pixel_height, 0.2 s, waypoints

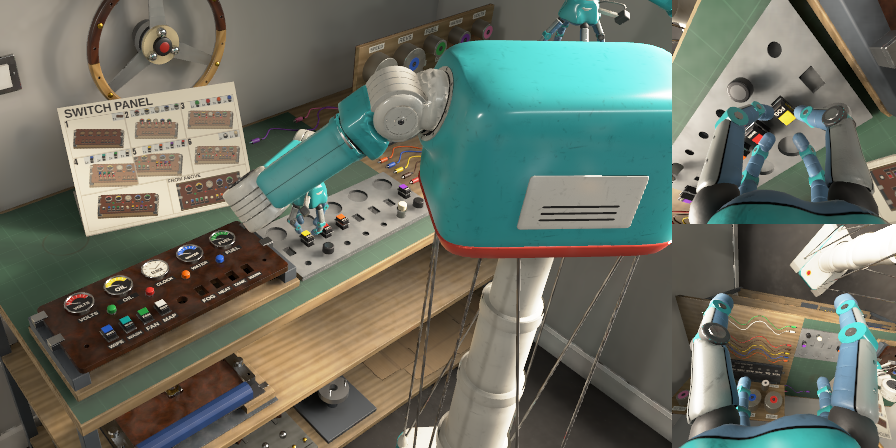R 536 639 1439, 0 100 0, -100 0 -9, 126, tips 0 -73 123, 72 0 123, 0 72 123, -72 0 123. L -5 1045 1320, 0 100 1, -76 0 -65, 34, tips 0 24 123, 24 0 123, 0 -24 123, -24 0 123. Base. Camera 1111, 4 62 79, 100 -6 0

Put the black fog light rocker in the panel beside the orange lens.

R568052472 L306229049500499500501t500500500i500500500m500500500r500500500 B500500500
